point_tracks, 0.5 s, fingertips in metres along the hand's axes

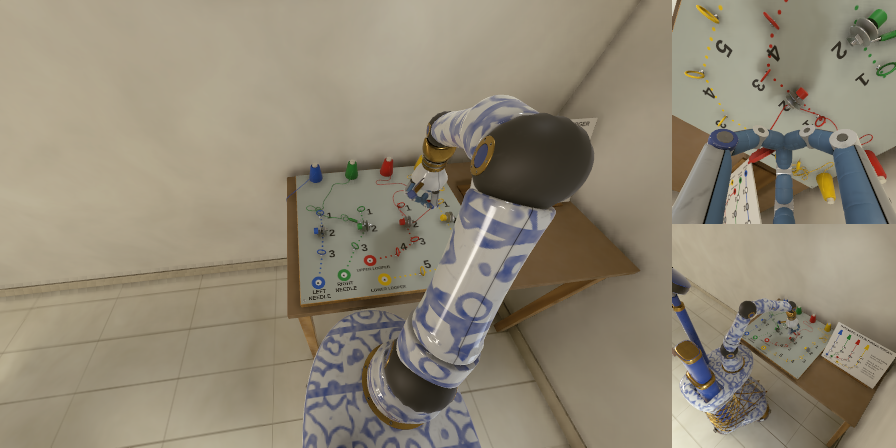R 263 -69 742, 9 56 82, -32 -77 56, 0, tips 0 -8 133, 7 4 133, -7 4 133. Base. Head -6 51. Camera 1456, 0 -62 -78
0: (429.8, 172.0, 0.643)
1: (422.4, 203.0, 0.736)
2: (419.0, 198.3, 0.747)
3 thumb: (0.000, -0.008, 0.133)
4 index: (0.007, 0.004, 0.133)
5 middle: (-0.007, 0.004, 0.133)
base: (0.000, 0.000, 0.000)
head: (-0.113, 0.897)

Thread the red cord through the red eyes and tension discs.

0: (433.1, 155.0, 0.640)
1: (422.2, 187.2, 0.737)
2: (421.2, 182.1, 0.748)
3 thumb: (0.000, -0.004, 0.131)
4 index: (0.003, 0.001, 0.130)
5 middle: (-0.002, 0.000, 0.129)
head: (-0.111, 0.897)
